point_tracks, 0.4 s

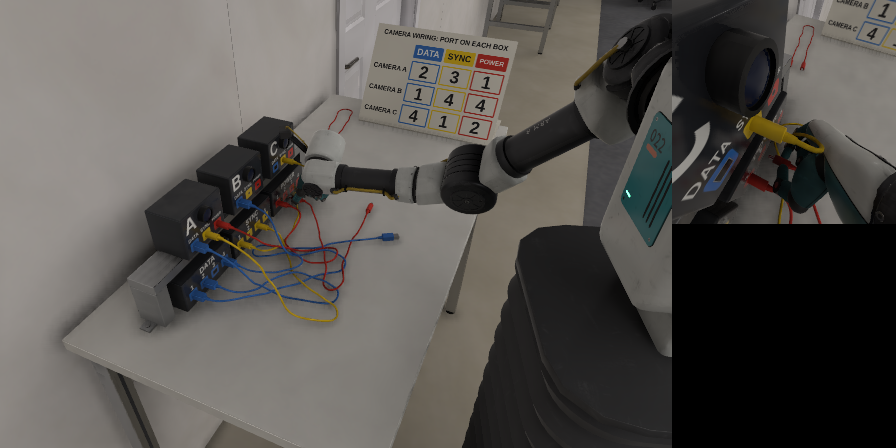R -93 -53 1209, -49 73 48, 34 -34 88, 2, tips 17 34 106, 19 57 109, 7 45 62, -10 43 56, -22 42 50. Base. Camera 722, 1 -79 -62
0: (320.2, 162.5, 1.152)
1: (294.9, 202.6, 1.200)
2: (298.6, 199.9, 1.219)
3: (0.017, 0.034, 0.106)
4: (0.019, 0.057, 0.109)
5: (0.007, 0.045, 0.062)
6: (-0.010, 0.043, 0.056)
7: (-0.022, 0.042, 0.050)
base: (0.000, 0.000, 0.000)

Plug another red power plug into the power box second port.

0: (316.5, 161.2, 1.154)
1: (291.7, 201.2, 1.202)
2: (295.0, 198.7, 1.220)
3: (0.018, 0.040, 0.104)
4: (0.020, 0.050, 0.105)
6: (-0.010, 0.044, 0.056)
7: (-0.022, 0.042, 0.051)
